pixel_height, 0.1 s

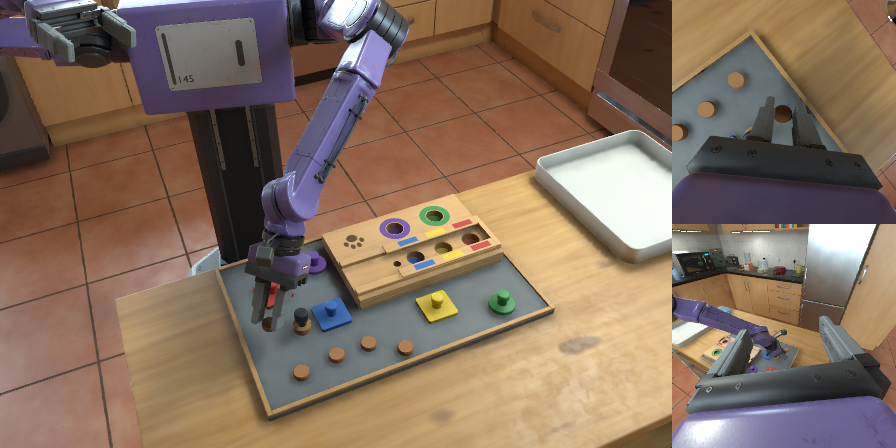R -374 422 880, 74 15 -66, -63 -18 -75, 94. L -150 830 675, -24 84 -49, -90 0 44, 28. Camera 901, -3 67 74, 100 4 0

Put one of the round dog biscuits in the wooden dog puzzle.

R098041480500500500500 L291284105501490500497
